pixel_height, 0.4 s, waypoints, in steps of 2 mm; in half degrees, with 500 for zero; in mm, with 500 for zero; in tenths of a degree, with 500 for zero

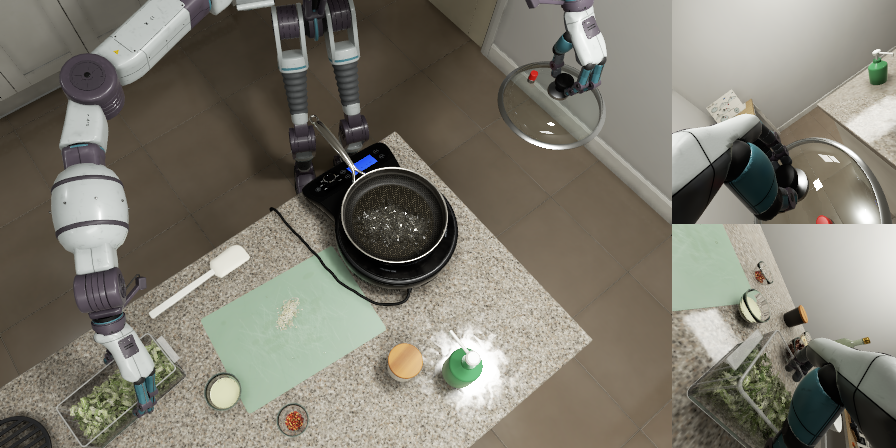R -463 1253 191, -38 85 -35, 68 0 -73, 119, tips 22 -14 151, 30 130 153, 6 120 155. L 527 1026 838, 1 100 0, -56 1 83, 32, tips 21 -29 153, 33 -83 155, 9 -81 155. Base. Camera 2250, 0 91 42, 100 0 0

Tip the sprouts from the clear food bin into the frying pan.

R118374537500500499485t499534505i500478505m500482499 L566077613500500500485t502470491i497519494m500513495 B500500500
